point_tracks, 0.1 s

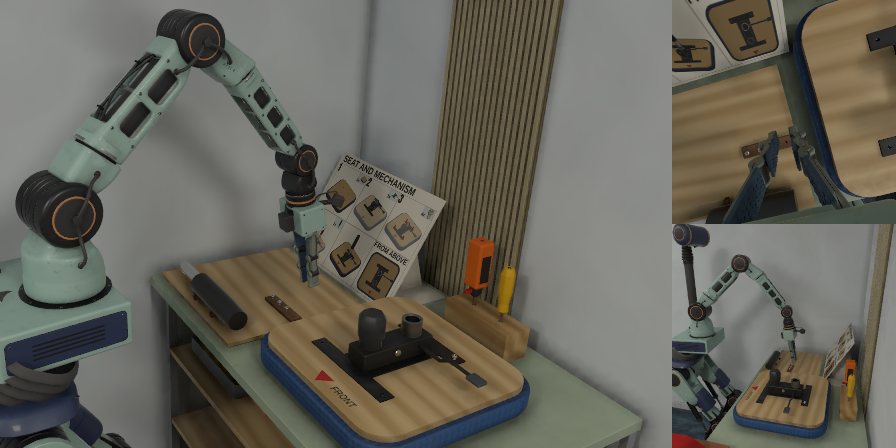R -60 113 1664, 8 89 45, 54 34 -77, 20. Base. Camera 1563, 6 -93 -37
0: (302.9, 226.0, 1.610)
1: (303.6, 270.6, 1.679)
2: (312.8, 277.7, 1.649)
base: (0.000, 0.000, 0.000)

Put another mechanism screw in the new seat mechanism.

0: (285.4, 230.1, 1.627)
1: (286.4, 274.0, 1.696)
2: (295.3, 281.3, 1.665)
